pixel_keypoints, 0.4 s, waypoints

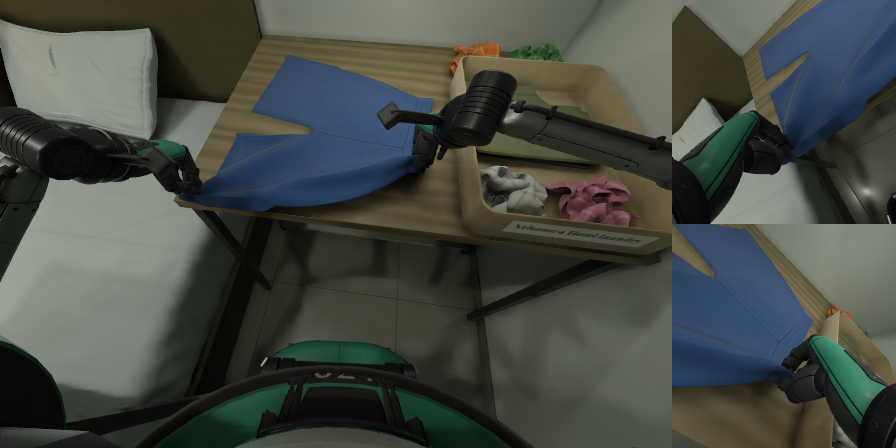R 163 -122 524, 1 51 86, 7 -86 51, 2, tips 15 43 122, 17 60 125, 4 59 125, -12 54 122, -28 56 109. L -269 -59 483, -1 55 84, -15 83 -54, 0, tips 16 -53 119, 21 -57 126, 4 -51 124, -12 -48 122, -28 -50 109. Base. Head 2 52. Camera 1253, -1 -49 -87

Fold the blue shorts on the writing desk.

R596324477577411481576404476t505528484i502480492m500491496r500500500l500501500 L306371447341467441347456445t504480487i499523490m501506497r500499500l500500500 B500500500
